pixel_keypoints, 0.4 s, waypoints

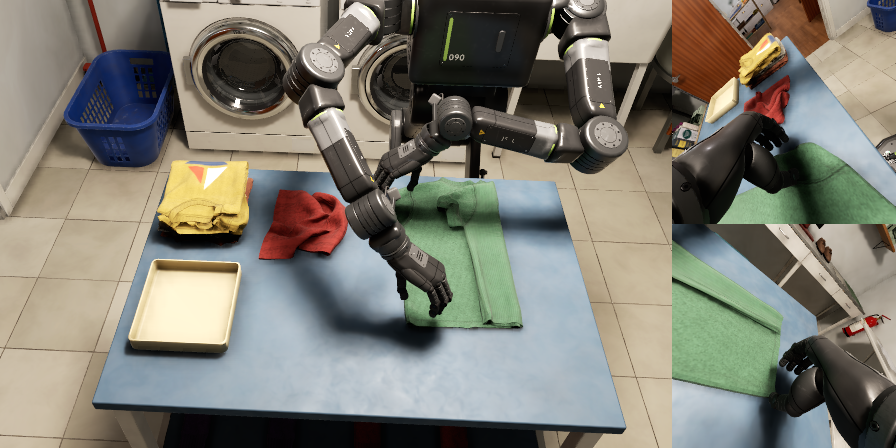R 162 142 1203, -2 75 66, 96 20 -21, 43, tips 15 18 124, 21 76 126, 4 76 125, -12 77 122, -28 78 109. L 137 -84 1401, 2 68 73, 100 -6 3, 44, tips 15 -17 124, 21 -76 125, 4 -76 125, -13 -77 122, -28 -78 109. Base. Camera 1034, 2 -69 -73

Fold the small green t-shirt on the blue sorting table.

R584558519563618517592628518t500500500i500500500m500500500r500500500l500500500 L534401514568448503538463517t500500500i500500500m500500500r500500500l500500500 B500500500
